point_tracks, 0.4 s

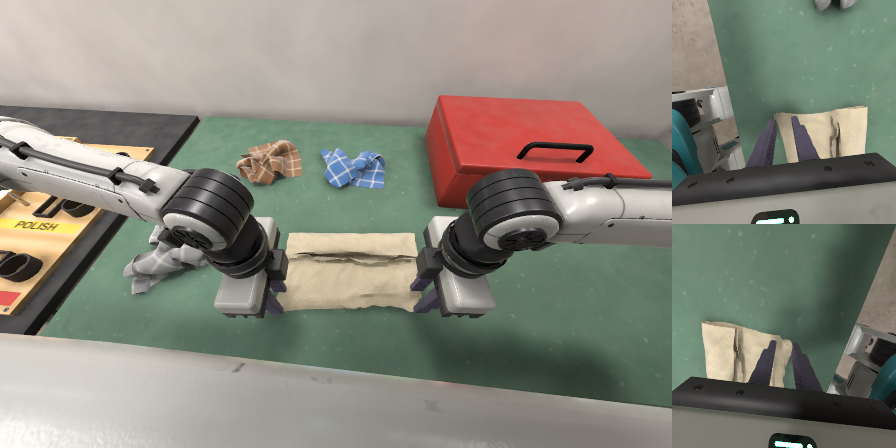R 155 135 435, -3 57 82, -3 82 -57, 29. L -108 137 434, 4 58 81, 3 -81 58, 29. Base. Head 6 54. Camera 1268, 0 -58 -81
0: (446.3, 269.4, 0.336)
1: (416.7, 283.3, 0.449)
2: (421.5, 309.8, 0.421)
10: (256.1, 269.9, 0.337)
11: (278.5, 284.5, 0.449)
12: (273.9, 310.7, 0.420)
base: (0.000, 0.000, 0.000)
head: (0.101, 0.949)

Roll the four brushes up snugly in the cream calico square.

0: (443.0, 274.7, 0.347)
1: (415.1, 288.3, 0.458)
2: (419.4, 312.7, 0.432)
10: (259.6, 277.0, 0.346)
11: (280.1, 290.1, 0.457)
12: (275.7, 316.2, 0.428)
